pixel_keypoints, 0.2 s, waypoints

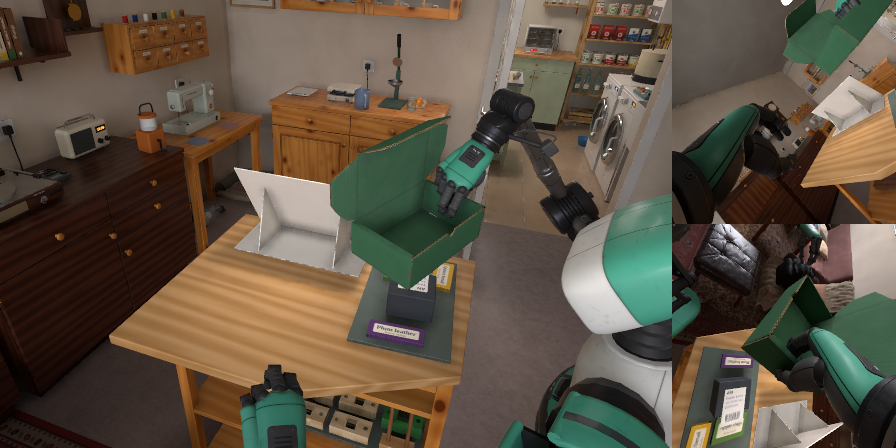R 238 -33 906, -13 66 74, -70 46 -54, 4, tips 15 41 124, 23 60 123, 6 59 125, -10 43 56, -22 42 51. L -84 246 614, -32 10 94, -3 99 -12, 30, tips 14 -24 124, 24 -69 125, 6 -69 125, -10 -40 66, -21 -39 60. Base. Camera 791, 3 -87 -49

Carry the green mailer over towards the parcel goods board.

R636407498617471496613477500t504526488i498485493m499489494r500500500l500500500 L459809497437795498439734498t500500500i500500500m500500499r500500499l500500500 B508507498
